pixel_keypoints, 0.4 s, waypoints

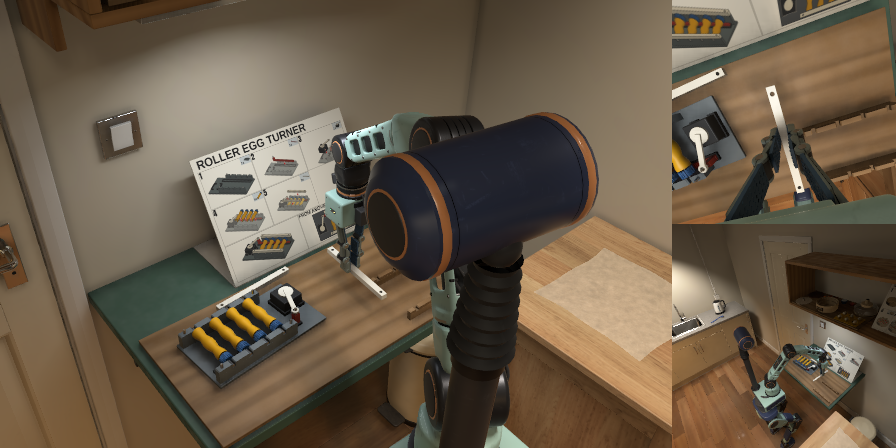R 31 80 1487, -1 81 59, 81 -35 48, 13. Camera 1030, 1 -81 -59

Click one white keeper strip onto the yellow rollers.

R470492470465561475478560467
